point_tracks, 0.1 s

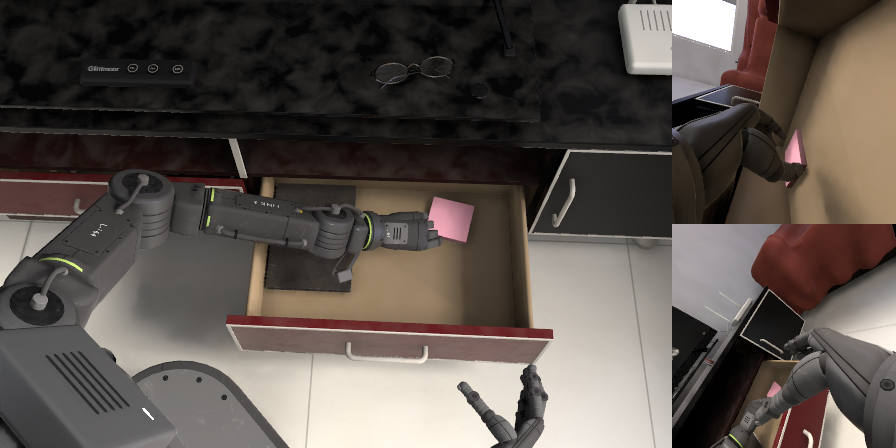R 212 205 930, -28 -82 50, 94 -14 30, 81, tips 13 -10 103, 18 89 104, 3 90 105, -11 90 102, -24 88 86. L 152 23 1250, 44 -4 90, -90 -7 43, 25, tips 13 -14 105, 13 -65 105, 5 -37 62, -8 -34 56, -18 -33 50. Camera 1287, -4 -45 -89
0: (536.8, 471.5, 0.871)
1: (463.4, 388.2, 0.915)
2: (530.9, 372.1, 0.946)
3: (0.013, -0.010, 0.103)
4: (0.018, 0.089, 0.104)
5: (0.003, 0.090, 0.105)
6: (-0.011, 0.090, 0.102)
7: (-0.024, 0.088, 0.086)
10: (397.3, 240.6, 1.142)
11: (409.8, 235.3, 1.260)
12: (434.1, 237.4, 1.240)
13: (0.013, -0.014, 0.105)
14: (0.013, -0.065, 0.105)
15: (0.005, -0.037, 0.062)
16: (-0.008, -0.034, 0.056)
17: (-0.018, -0.033, 0.050)

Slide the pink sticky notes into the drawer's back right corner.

0: (536.7, 471.4, 0.871)
1: (463.3, 388.2, 0.915)
2: (530.8, 372.0, 0.946)
10: (400.3, 241.5, 1.150)
11: (417.9, 225.3, 1.262)
12: (440.2, 235.6, 1.244)
14: (0.012, -0.065, 0.105)
17: (-0.018, -0.033, 0.049)
